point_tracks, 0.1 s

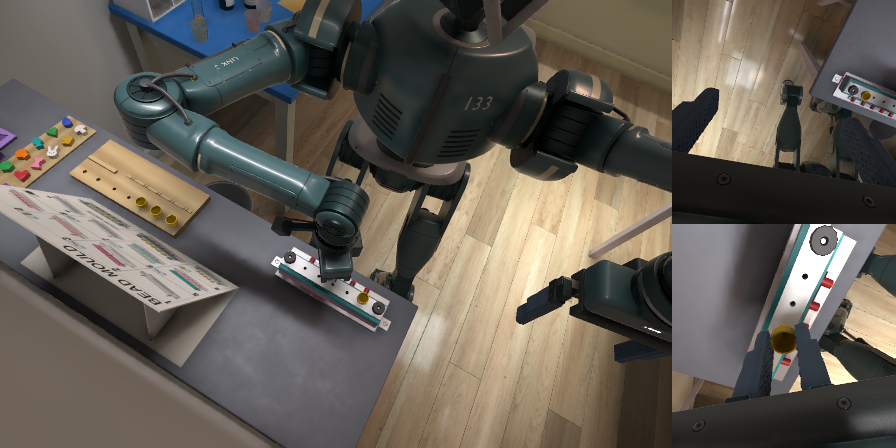R -17 80 703, -13 48 87, -11 -87 47, 21. L 281 128 449, -12 49 86, -93 -36 7, 110. Base. Camera 773, 13 -49 -86
0: (334.0, 237.3, 0.599)
1: (327.0, 277.2, 0.693)
2: (324.8, 256.6, 0.713)
10: (662.2, 299.5, 0.346)
11: (520.7, 311.0, 0.454)
12: (628.5, 352.8, 0.445)
base: (0.000, 0.000, 0.000)

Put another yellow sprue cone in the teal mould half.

0: (359.2, 250.0, 0.598)
1: (349.0, 287.9, 0.693)
2: (346.4, 267.9, 0.712)
10: (662.2, 299.6, 0.346)
11: (520.6, 311.0, 0.454)
12: (628.4, 352.9, 0.445)
